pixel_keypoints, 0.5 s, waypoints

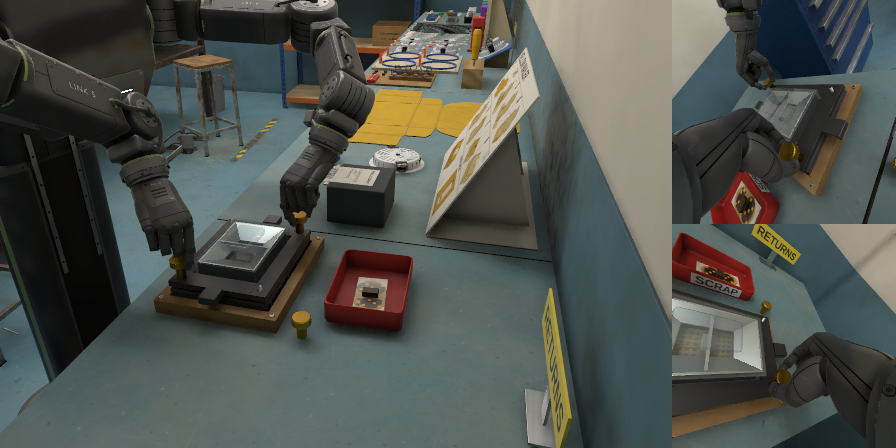R -219 48 757, 1 87 49, 58 39 -71, 8, tips 14 27 103, 13 56 105, 6 38 53, -8 36 47, -18 35 43. L -57 -14 871, 1 88 47, 69 -35 63, 10, tips 15 -25 104, 12 -58 105, 6 -38 52, -9 -35 47, -18 -35 43. Base. Camera 473, -1 -88 -47

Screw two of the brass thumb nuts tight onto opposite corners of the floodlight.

R331434499343544495343555498t501510498i502484495m500500500r499498501l500500500 L461382501469483494459487508t495492497i503518495m500501501r500499500l500500500 B500499500
